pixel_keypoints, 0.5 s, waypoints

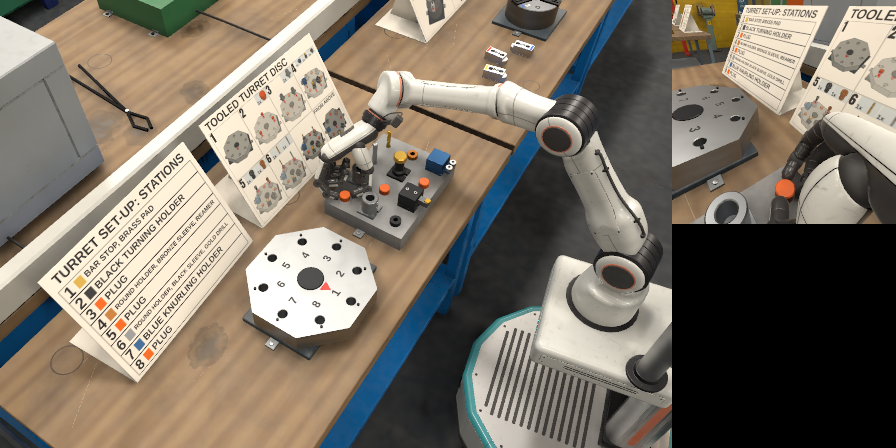R 20 -61 1553, 4 94 33, -100 6 -4, 12, tips 24 42 155, 25 88 157, 9 62 106, -14 57 94, -30 56 85. Base. Camera 1223, -1 -62 -78

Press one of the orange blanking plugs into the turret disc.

R505390500512461500503462500t501510496i502489494m500499494r500500496l501501495 B500500500
